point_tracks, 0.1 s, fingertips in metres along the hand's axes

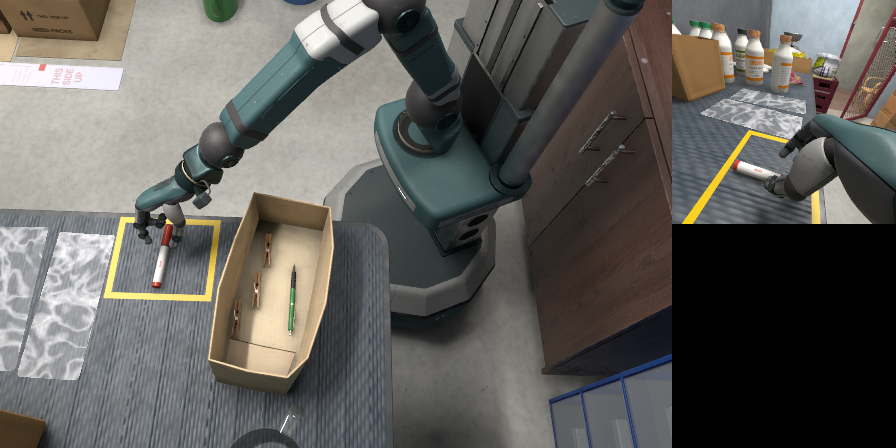R -328 30 1026, -11 83 54, -99 -16 4, 19, tips 15 23 124, 15 71 126, 7 43 71. Camera 1745, 4 -43 -90
0: (155.3, 182.9, 0.962)
1: (169.7, 240.8, 1.026)
2: (149.2, 237.4, 1.027)
3 thumb: (0.015, 0.023, 0.124)
4 index: (0.015, 0.071, 0.126)
5 middle: (0.007, 0.043, 0.071)

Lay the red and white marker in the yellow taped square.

0: (159.4, 168.4, 0.931)
1: (174.4, 228.9, 0.995)
2: (152.7, 225.5, 0.997)
3 thumb: (0.015, 0.022, 0.124)
5 middle: (0.006, 0.043, 0.073)
